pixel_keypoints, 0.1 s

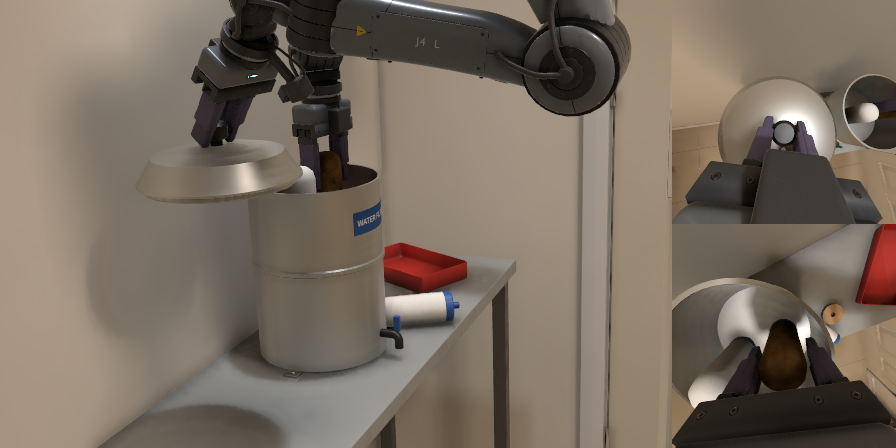R -16 -77 1548, 6 96 27, 62 -25 74, 60. L -155 -119 1221, -36 71 61, 68 -24 69, 31. Base. Camera 1323, -6 -96 -27

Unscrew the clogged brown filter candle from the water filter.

R484320500466434509511424491 L407246500385358491372362508 B500500500
